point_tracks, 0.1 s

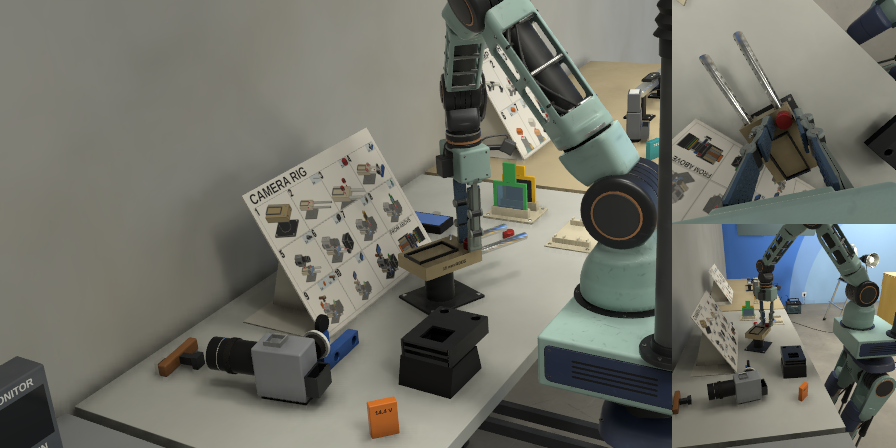R 250 21 1868, 10 92 37, 31 33 -89, 35. Base. Camera 870, -10 -92 -38
0: (464.7, 174.2, 1.823)
1: (462.0, 229.4, 1.893)
2: (474.4, 239.3, 1.844)
base: (0.000, 0.000, 0.000)

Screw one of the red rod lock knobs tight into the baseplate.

0: (464.7, 173.7, 1.823)
1: (463.9, 232.7, 1.875)
2: (472.4, 234.9, 1.861)
